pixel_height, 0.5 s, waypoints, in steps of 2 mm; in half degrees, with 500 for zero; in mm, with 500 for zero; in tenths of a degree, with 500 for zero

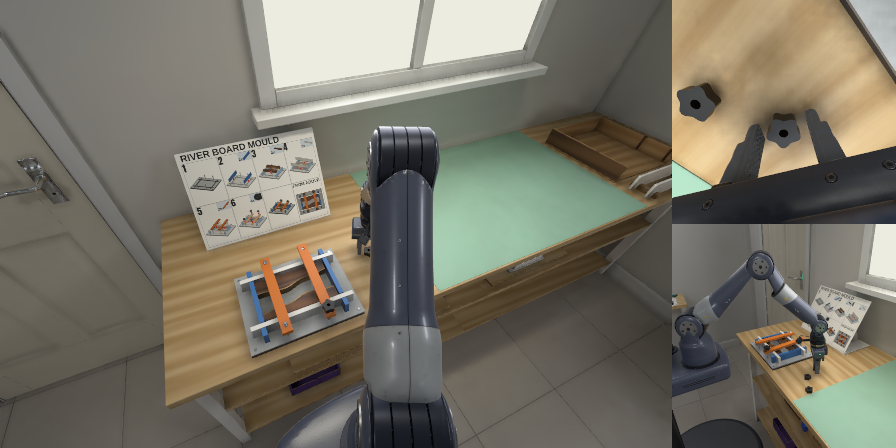R 101 728 609, -1 100 0, -100 -1 7, 45. Base. Camera 1524, 0 71 71, 100 0 0

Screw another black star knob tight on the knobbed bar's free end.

R368250398500499500455 B500500500
